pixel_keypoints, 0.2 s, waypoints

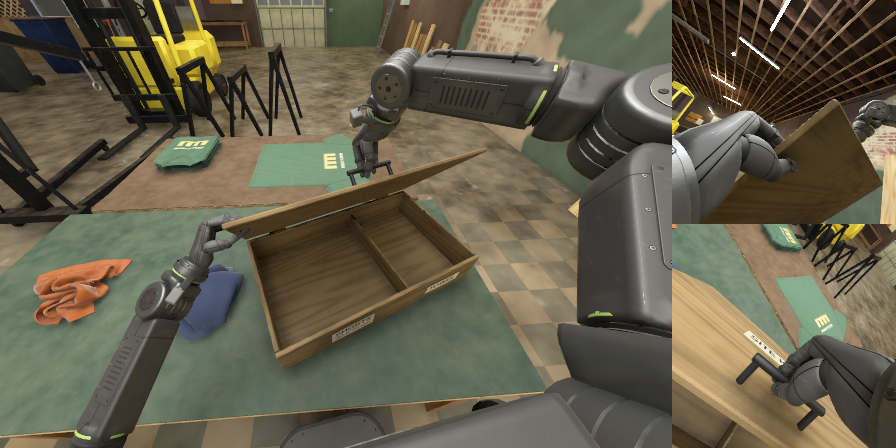R 69 -120 525, 12 85 51, -41 -42 81, 0, tips 13 31 104, 18 43 105, 5 40 102, -11 39 102, -23 47 91. L -197 5 477, 90 -30 30, 33 94 -3, 4, tips 12 -30 105, 17 -46 105, 3 -47 105, -10 -47 102, -24 -47 93. Base. Head -12 45. Camera 693, 0 -71 -71

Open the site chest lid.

R525338499531424494525420505t500495499i500508501m500507501r500509501l500504500 L345530499408508499405496499t505464479i500519491m501510495r500505498l502504499 B500500500 E500500
